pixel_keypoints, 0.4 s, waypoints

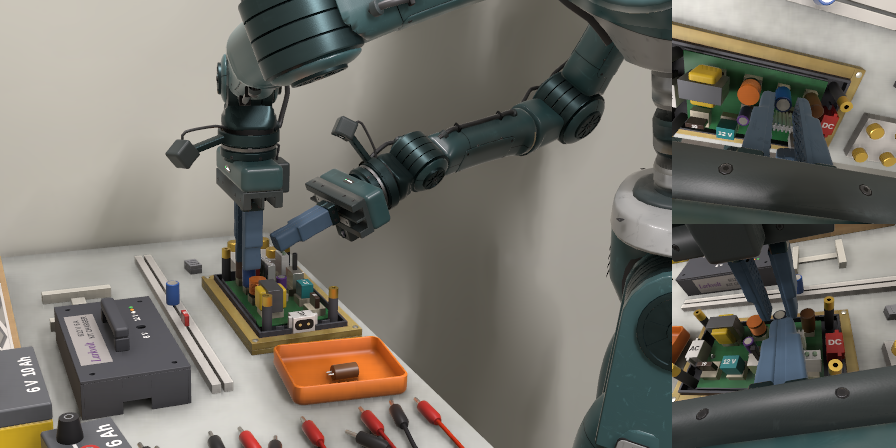R -64 18 1182, -81 47 -36, -52 -28 81, 0. L -103 37 1156, -3 95 31, -37 -30 88, 18. Base. Camera 451, 3 -95 -30

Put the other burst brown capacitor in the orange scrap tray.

R520455496444528495435519498 L410357508407498508413513507
